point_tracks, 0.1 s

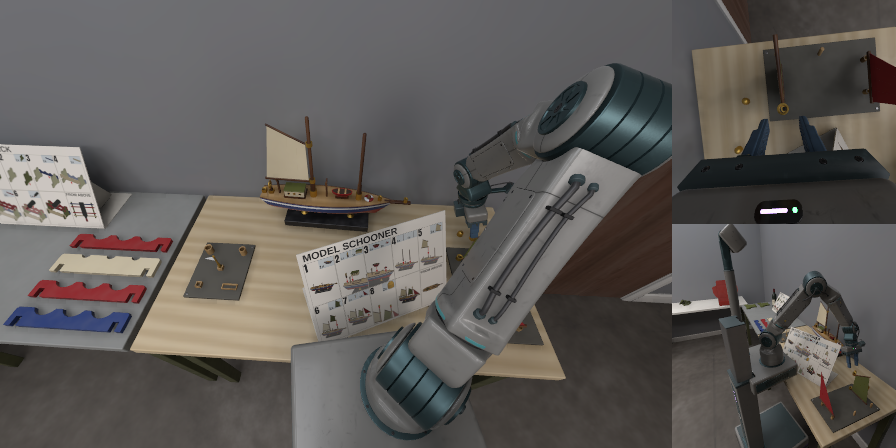R 404 9 783, 35 61 71, -7 77 -63, 43. Base. Head -7 51. Camera 801, 0 -63 -78
0: (471.5, 198.8, 0.697)
1: (468.0, 218.1, 0.803)
2: (473.4, 234.6, 0.763)
base: (0.000, 0.000, 0.000)
head: (-0.129, 0.889)

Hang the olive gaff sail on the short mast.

0: (471.8, 203.9, 0.712)
1: (468.1, 221.9, 0.818)
2: (473.5, 238.3, 0.778)
head: (-0.129, 0.887)
